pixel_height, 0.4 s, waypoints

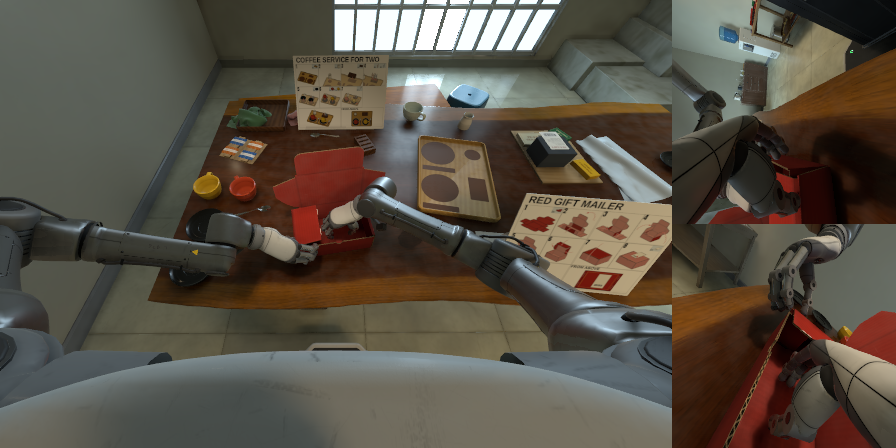R 18 726 424, 0 100 7, -100 1 -9, 49, tips 13 19 134, 25 83 135, 6 84 136, -12 84 132. L -109 663 342, 35 75 56, -83 -3 56, 58, tips 13 -17 134, 25 -91 135, 7 -91 135, -11 -92 131. Base. Head 0 57. Camera 756, 0 84 54, 100 0 0

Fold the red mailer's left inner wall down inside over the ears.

R339232034500500501501t500500500i500500500m500500500r500500500 L300247086497501498507t499508500i500500500m500500500r500500500 B500500500 E501500
